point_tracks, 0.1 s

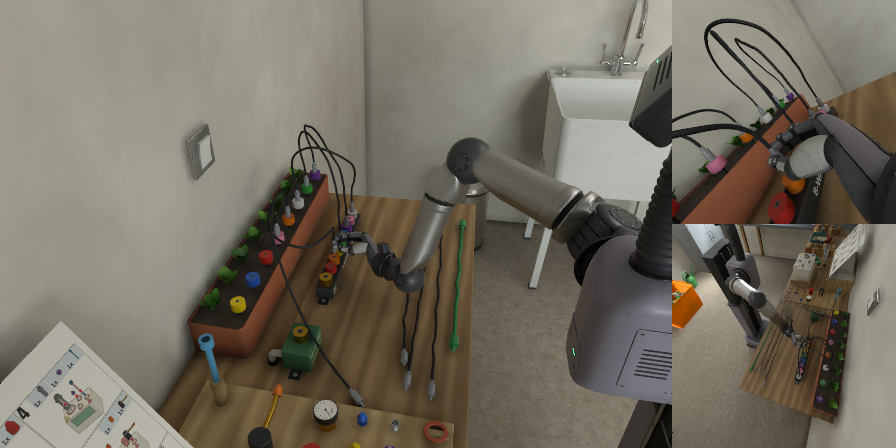R 2 47 1230, -98 -2 17, 15 -60 78, 6, tips 12 29 104, 20 46 105, 5 49 106, -9 36 47. Base. Camera 808, -5 -83 -56
0: (385.5, 243.7, 1.209)
1: (334.9, 246.0, 1.220)
2: (336.5, 239.2, 1.240)
3: (0.012, 0.029, 0.104)
4: (0.020, 0.046, 0.105)
5: (0.005, 0.049, 0.106)
6: (-0.009, 0.036, 0.047)
base: (0.000, 0.000, 0.000)

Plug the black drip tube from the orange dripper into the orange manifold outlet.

0: (385.1, 244.8, 1.211)
1: (334.7, 245.9, 1.223)
2: (335.9, 240.6, 1.239)
3: (0.015, 0.050, 0.095)
4: (0.018, 0.037, 0.101)
5: (0.004, 0.037, 0.100)
